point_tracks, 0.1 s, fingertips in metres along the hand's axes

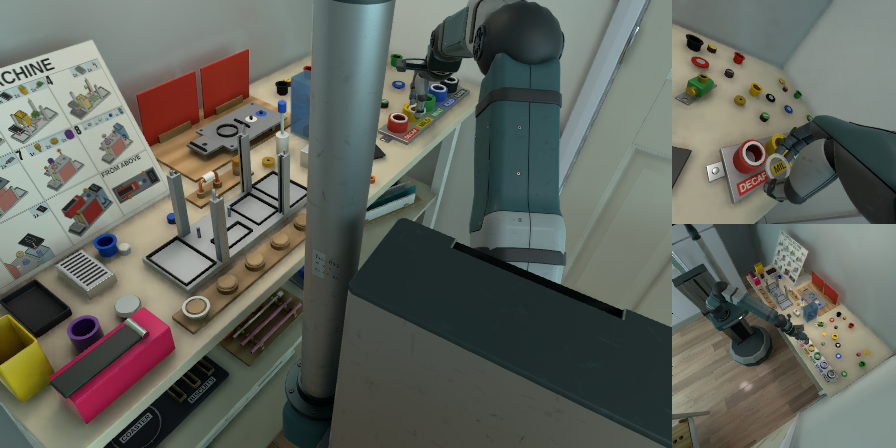R 189 -271 1154, -9 73 68, 6 -68 73, 35, tips 15 21 124, 24 71 125, 6 72 125. Base. Camera 1471, 7 -74 -66
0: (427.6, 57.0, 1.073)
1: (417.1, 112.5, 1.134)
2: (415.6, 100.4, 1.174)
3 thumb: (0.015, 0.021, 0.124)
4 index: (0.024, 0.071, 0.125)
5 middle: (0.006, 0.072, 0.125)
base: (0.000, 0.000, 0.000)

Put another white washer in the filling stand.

0: (425.4, 50.2, 1.115)
1: (415.3, 102.3, 1.183)
2: (414.3, 93.9, 1.212)
3 thumb: (0.015, 0.025, 0.124)
4 index: (0.024, 0.070, 0.125)
5 middle: (0.006, 0.070, 0.125)
